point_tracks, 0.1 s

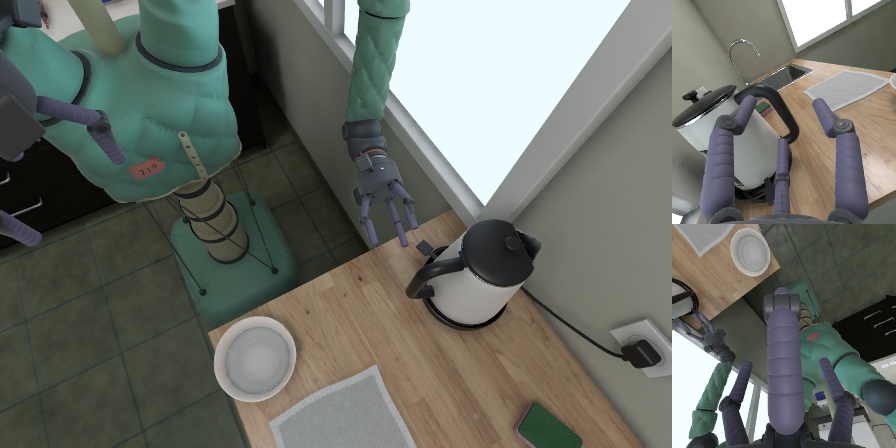R -260 -38 365, -1 45 89, -88 42 -22, 102. L 109 21 694, 23 87 -43, -97 18 -15, 72. Camera 802, 1 -45 -89
0: (-56.6, 85.2, 0.258)
1: (122.6, 157.9, 0.378)
2: (-12.4, 209.8, 0.352)
10: (377.4, 179.4, 0.746)
11: (371.4, 239.8, 0.687)
12: (420.3, 230.2, 0.701)

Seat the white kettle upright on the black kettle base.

0: (-55.7, 85.6, 0.258)
1: (123.3, 158.1, 0.378)
2: (-11.6, 210.0, 0.352)
10: (376.6, 177.0, 0.744)
11: (370.3, 237.2, 0.685)
12: (419.4, 227.8, 0.699)
